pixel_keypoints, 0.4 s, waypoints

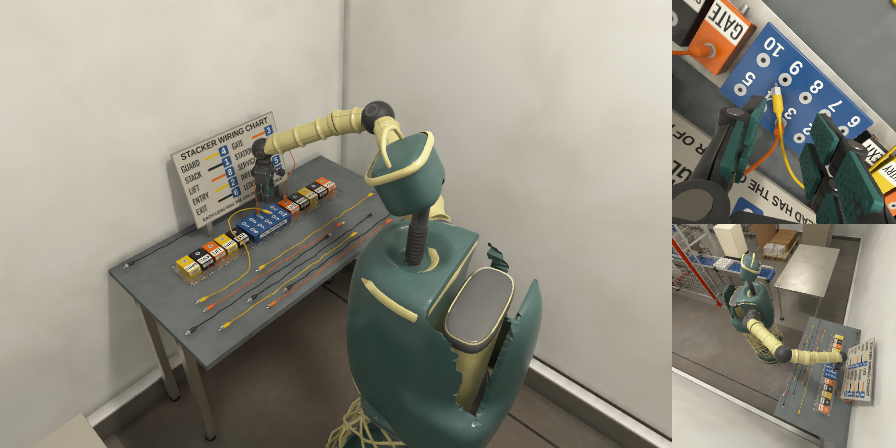R -295 -121 2047, -6 72 69, -31 64 -70, 44. Base. Camera 2212, 1 -78 -63

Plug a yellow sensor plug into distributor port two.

R433426525434455522435468521 B500500500
